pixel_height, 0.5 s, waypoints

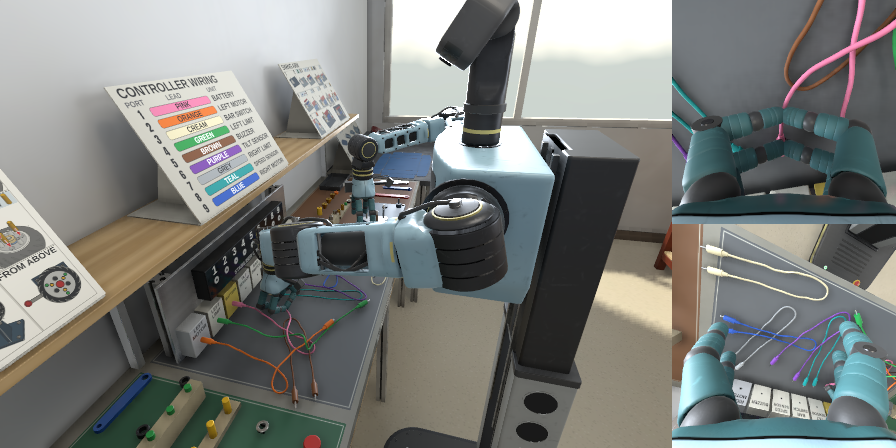R 65 482 1019, 0 100 0, 10 0 -99, 112, tips 19 -66 131, 19 66 131, -19 66 131, -19 -66 131. L -176 649 805, 0 100 0, -56 0 -83, 0, tips 19 5 110, 19 -6 110, -19 -5 107, -19 5 107. Base. Camera 660, -2 44 90, 100 4 0

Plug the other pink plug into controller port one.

R362218178500500500500t500500500i500500500m500500500r500500500 L279307017500500500521t500514499i500485499m500484502r500516502 B500500500
